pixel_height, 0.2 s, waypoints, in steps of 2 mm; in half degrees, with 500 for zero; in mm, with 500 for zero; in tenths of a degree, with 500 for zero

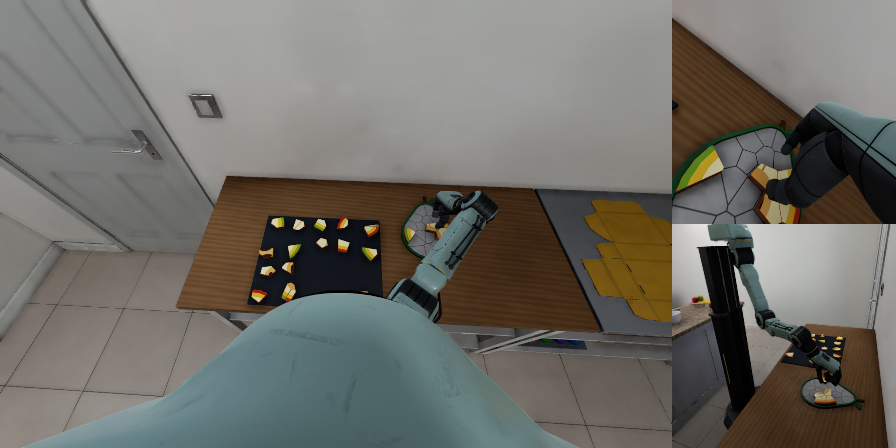R 372 789 549, 0 100 0, 6 0 100, 26, tips 20 24 149, 20 87 150, 8 53 89, -13 49 79. Base. Camera 1721, 0 83 55, 100 0 0

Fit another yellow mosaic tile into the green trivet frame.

R441208494500499500500t500500500i500500500m500500500r500500499 B500500501
